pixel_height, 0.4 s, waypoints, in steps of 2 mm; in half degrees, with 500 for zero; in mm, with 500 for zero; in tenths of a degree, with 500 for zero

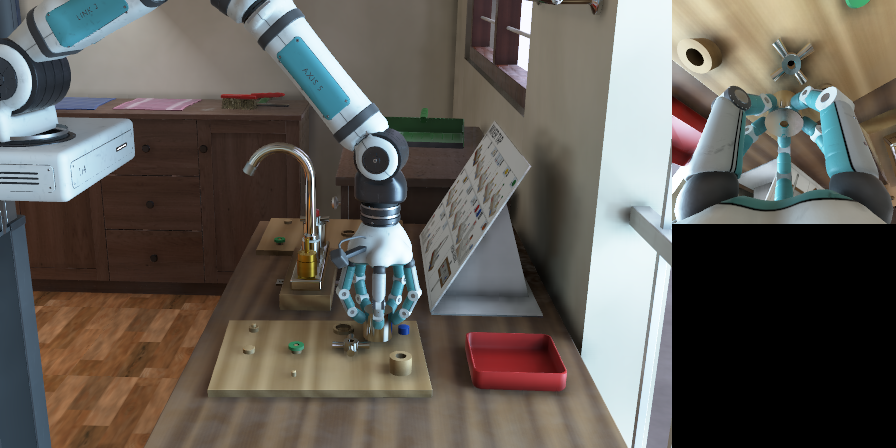R 67 497 1126, 0 100 0, 6 0 100, 39, tips 0 -27 146, 26 -9 146, 16 22 146, -16 22 146, -26 -8 146. Base. Camera 1352, 0 30 95, 100 0 0

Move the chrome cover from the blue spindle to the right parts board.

R377312427500500500485t500516492i481506491m487484490r510483490l522505489 B500500500
